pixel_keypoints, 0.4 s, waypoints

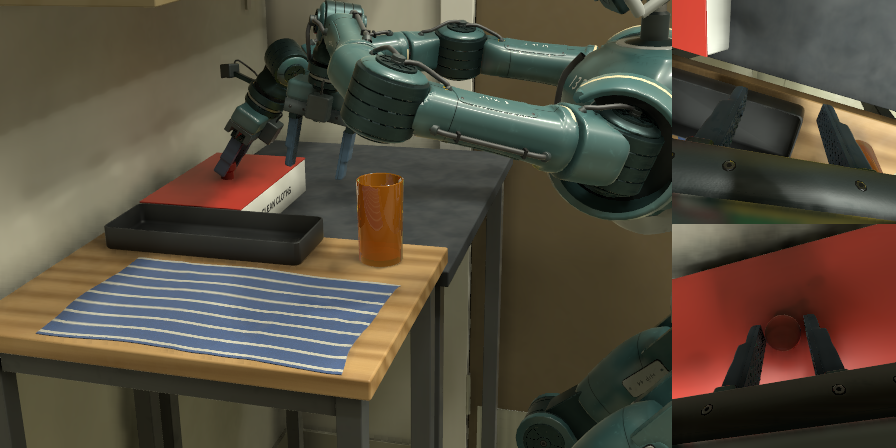R -182 -101 1690, -50 75 43, 31 -32 90, 38. L -29 -88 1477, -17 91 38, 94 27 -23, 68. Base. Camera 547, -3 -94 -33

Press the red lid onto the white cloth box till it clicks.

R447288497404385490423367504 L493293500 B500500500
